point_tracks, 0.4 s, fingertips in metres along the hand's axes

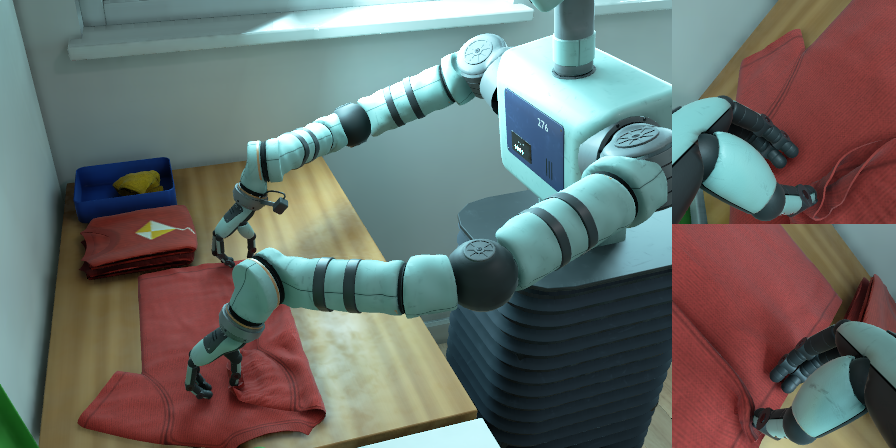R -184 65 1275, 17 81 57, -94 30 -14, 25, tips 13 20 104, 18 58 105, 3 58 105. L -174 240 995, 11 82 56, 95 -25 18, 27, tips 13 -19 105, 18 -58 106, 4 -59 105. Base. Camera 1536, 0 -85 -53
0: (222.1, 205.6, 1.207)
1: (250.3, 253.3, 1.278)
2: (227.7, 260.6, 1.271)
3 thumb: (0.013, 0.020, 0.104)
4 index: (0.018, 0.058, 0.105)
5 middle: (0.003, 0.058, 0.105)
10: (201.5, 324.0, 0.928)
11: (234.2, 378.7, 0.999)
12: (203.6, 387.7, 0.991)
13 thumb: (0.013, -0.019, 0.105)
14 index: (0.018, -0.058, 0.106)
15 middle: (0.004, -0.059, 0.105)
base: (0.000, 0.000, 0.000)

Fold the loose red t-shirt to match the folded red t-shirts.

0: (217.3, 205.2, 1.204)
1: (239.8, 255.8, 1.274)
2: (216.9, 261.2, 1.266)
3 thumb: (0.013, 0.022, 0.104)
10: (189.6, 326.1, 0.925)
11: (219.7, 382.6, 0.995)
12: (188.5, 390.7, 0.985)
13 thumb: (0.013, -0.019, 0.104)
14 index: (0.018, -0.059, 0.106)
